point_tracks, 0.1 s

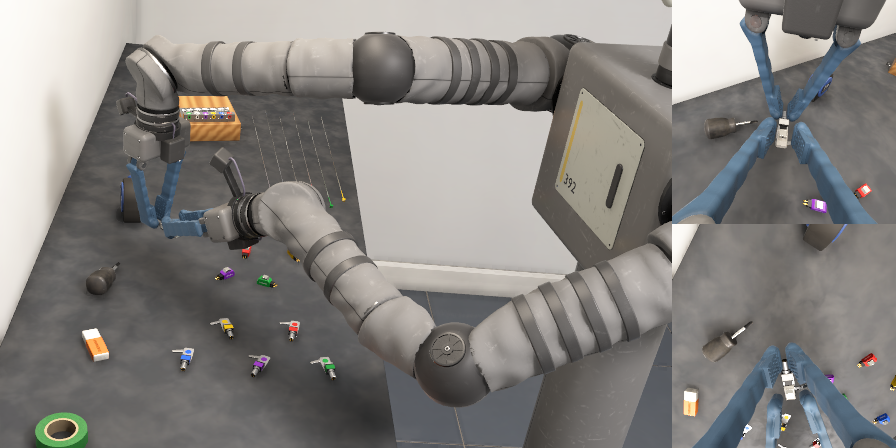R -289 -12 1497, -12 86 50, 62 -32 71, 6. L -244 0 1464, -74 7 67, 63 -31 72, 20. Camera 853, 12 -86 -49
0: (156.2, 147.7, 1.437)
1: (148.0, 217.8, 1.488)
2: (160.3, 212.7, 1.506)
10: (229.4, 217.3, 1.383)
11: (188.0, 219.1, 1.478)
12: (169.0, 226.9, 1.450)

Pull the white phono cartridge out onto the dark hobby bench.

0: (156.2, 147.5, 1.437)
1: (149.4, 217.1, 1.490)
2: (159.0, 213.1, 1.504)
10: (227.4, 216.6, 1.385)
11: (186.0, 218.4, 1.480)
12: (167.0, 226.2, 1.451)
